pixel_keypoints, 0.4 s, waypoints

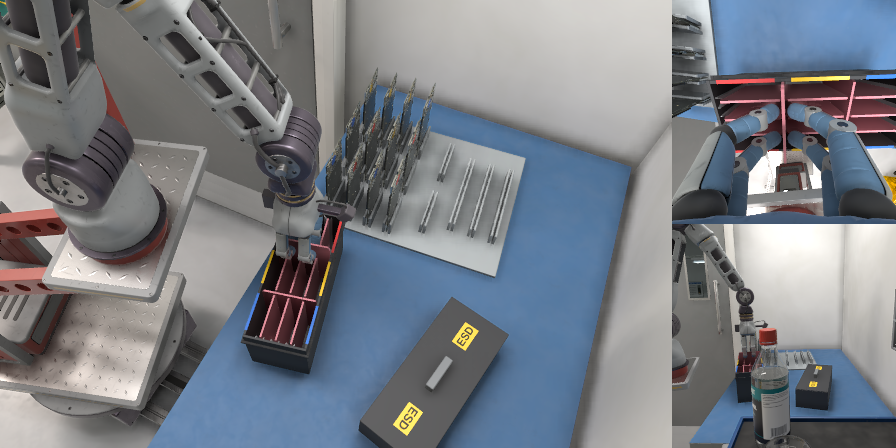R -58 36 901, 1 56 83, -24 81 -54, 8, tips 18 -12 146, 18 12 146, -18 12 146, -18 -11 147. Base. Camera 916, 0 -54 -84

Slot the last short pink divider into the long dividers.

R461444479469498483464521480t500499501i500502500m500503500r500497500
